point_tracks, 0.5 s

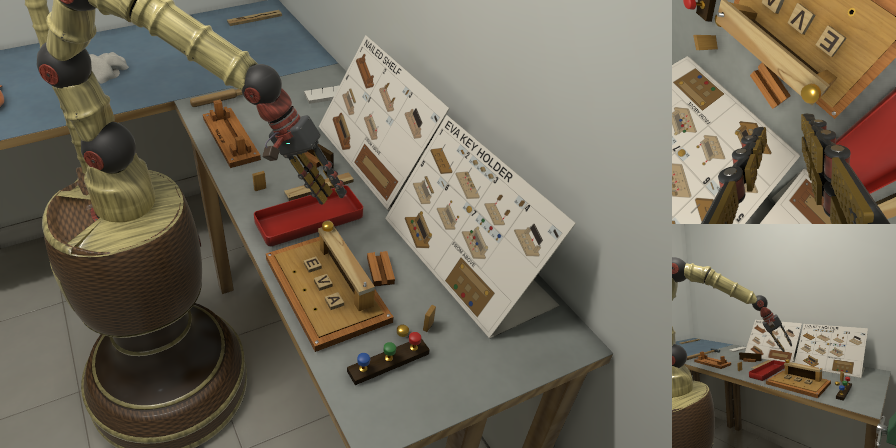R -12 -75 1398, 50 73 46, -75 9 66, 38. Base. Camera 1073, 0 -74 -68
0: (301.1, 146.0, 1.343)
1: (339.4, 187.2, 1.379)
2: (319.9, 190.4, 1.418)
base: (0.000, 0.000, 0.000)

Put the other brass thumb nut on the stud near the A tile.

0: (300.4, 145.7, 1.345)
1: (340.0, 185.2, 1.383)
2: (319.7, 190.8, 1.417)
